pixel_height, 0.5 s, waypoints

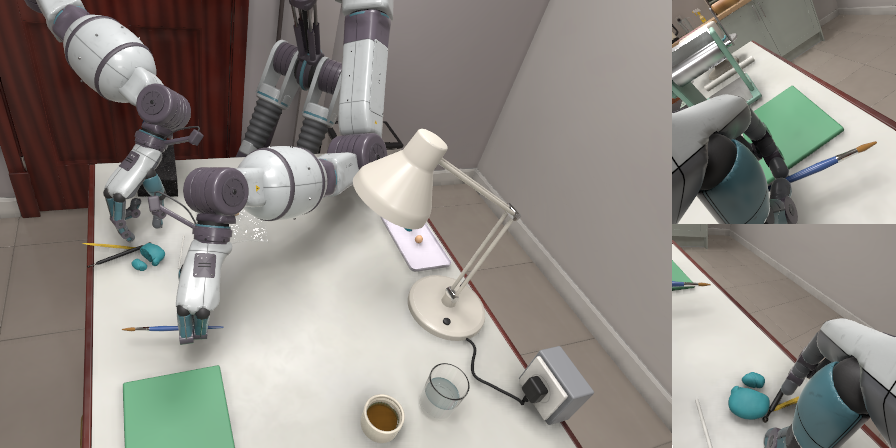R -280 759 781, 18 97 -16, -66 0 -75, 26, tips 22 25 153, 22 90 154, 8 54 93. L -129 755 533, -8 99 -9, -17 7 98, 0, tips 24 -46 133, 28 -66 135, 9 -55 81. Camera 808, 11 65 75, 99 -17 0

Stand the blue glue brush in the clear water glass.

R142226049500500500499t500500500i500500500m500500500 L303313135466493440501t501497498i501504498m500500500
